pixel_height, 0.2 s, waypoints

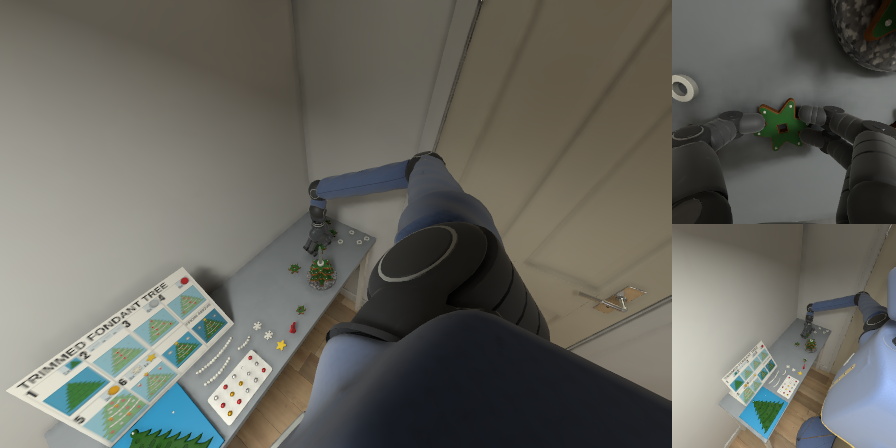R -84 895 767, -1 100 -1, -73 -1 -68, 40, tips 0 -34 159, 15 26 159, -15 31 160. Base. Head -55 43. Camera 899, 0 68 73, 100 0 0

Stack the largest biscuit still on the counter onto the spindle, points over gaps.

R319248004500500500485t500505498i500499500m500495498 B500500500
